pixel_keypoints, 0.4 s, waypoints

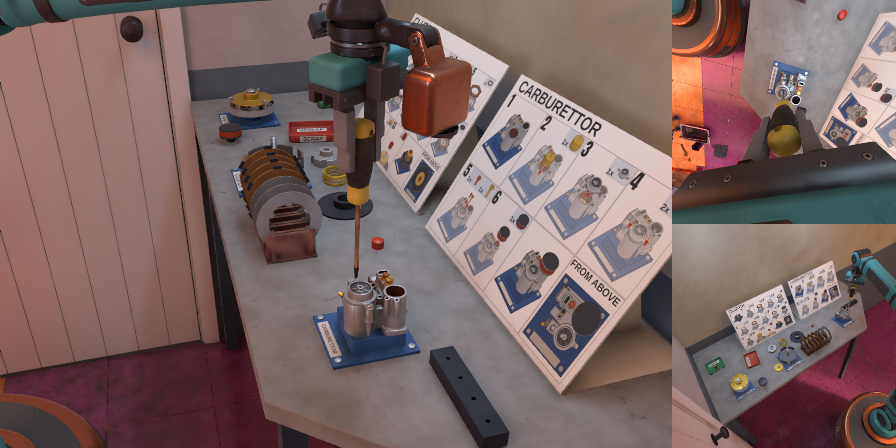R 27 -80 753, 1 87 50, 71 -36 60, 33. Camera 581, 0 -87 -50

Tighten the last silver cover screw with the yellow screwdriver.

R517240520515402516519380522
